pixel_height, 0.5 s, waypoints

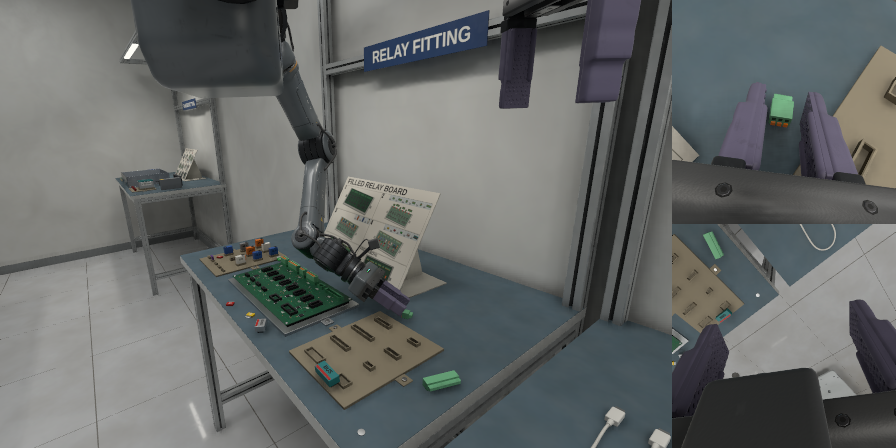R 194 -19 339, 0 100 0, 13 0 -99, 94. L 138 419 750, 79 50 -36, -42 0 -91, 28. Base. Camera 443, -1 28 96, 100 4 0

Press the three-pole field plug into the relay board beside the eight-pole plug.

R549091462 L403308014500501501472 B500500500
